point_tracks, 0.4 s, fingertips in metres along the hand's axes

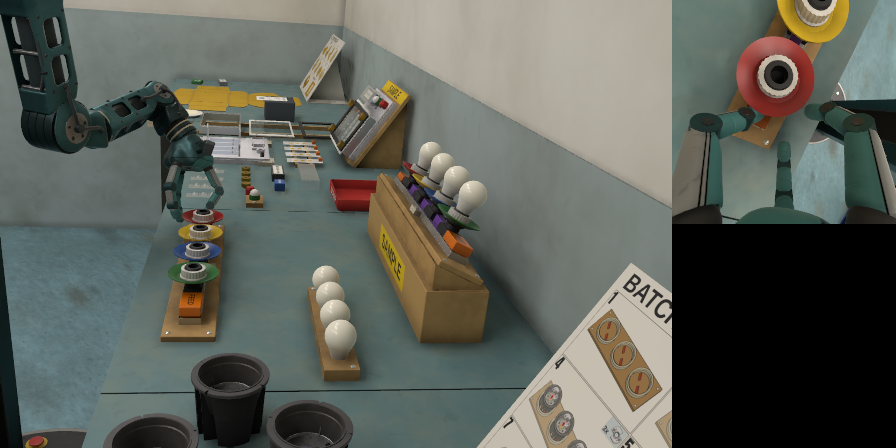R -301 -21 1359, 1 100 -10, -99 -1 -13, 55, tips 0 -35 151, 32 18 152, -32 18 152. Base. Camera 1318, 7 -94 -34
0: (187.7, 154.2, 1.371)
1: (205.7, 212.6, 1.364)
2: (168.0, 212.3, 1.354)
3 thumb: (0.000, -0.035, 0.151)
4 index: (0.032, 0.018, 0.152)
5 middle: (-0.032, 0.018, 0.152)
base: (0.000, 0.000, 0.000)

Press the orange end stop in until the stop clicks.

0: (187.8, 159.7, 1.374)
1: (205.3, 218.2, 1.367)
2: (166.8, 217.4, 1.356)
3 thumb: (0.000, -0.037, 0.153)
5 middle: (-0.032, 0.019, 0.153)
